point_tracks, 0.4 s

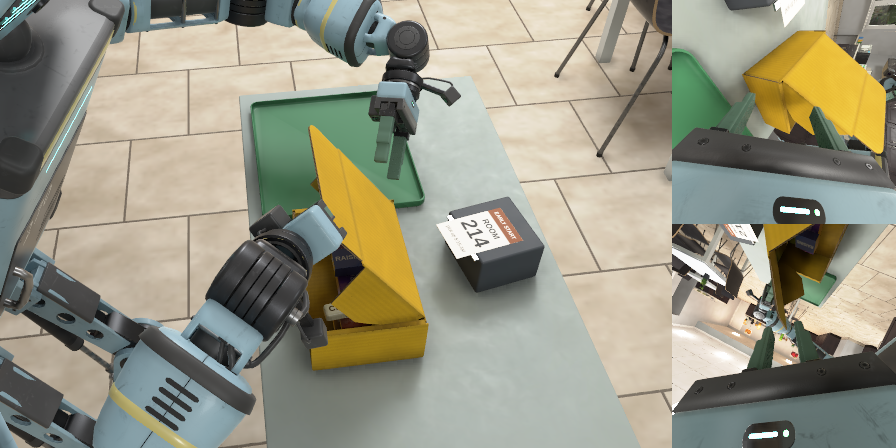R -29 0 848, 20 -29 94, -78 53 33, 29. L 85 -98 1182, -18 96 -20, -29 -25 -92, 77. Base. Camera 916, 0 -69 -73
0: (282.3, 257.0, 0.736)
1: (326.1, 211.5, 0.840)
2: (294.1, 233.7, 0.856)
10: (399.1, 95.0, 1.207)
11: (380.1, 152.9, 1.138)
12: (393.6, 172.3, 1.227)
base: (0.000, 0.000, 0.000)

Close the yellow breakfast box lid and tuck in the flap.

0: (285.7, 246.8, 0.746)
1: (329.2, 199.7, 0.848)
2: (296.3, 219.6, 0.865)
10: (406.2, 117.4, 1.251)
11: (385.3, 151.4, 1.150)
12: (404.9, 189.0, 1.220)
